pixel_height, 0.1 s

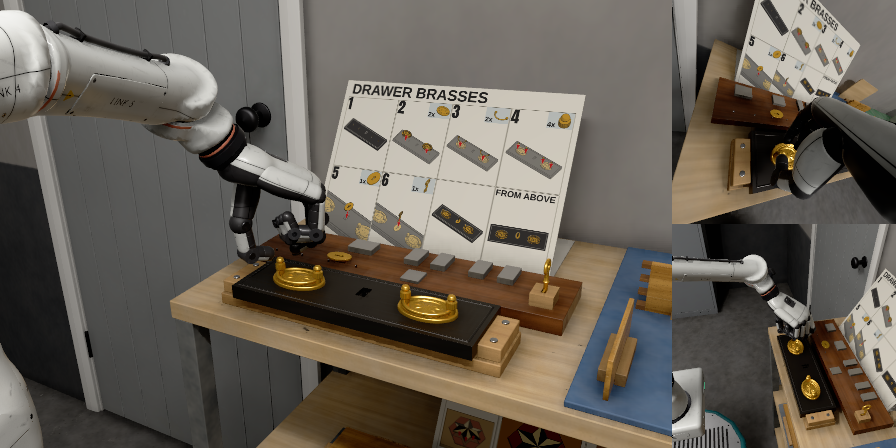R -90 402 882, 0 100 0, 88 0 48, 11, tips 24 44 154, 25 90 157, 9 62 105, -14 57 94, -30 56 84. Base. Camera 471, -1 37 93, 100 3 0

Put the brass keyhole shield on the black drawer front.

R288252076500513500516t499489501i498511500m500500500r500500500l500500500 B500500500
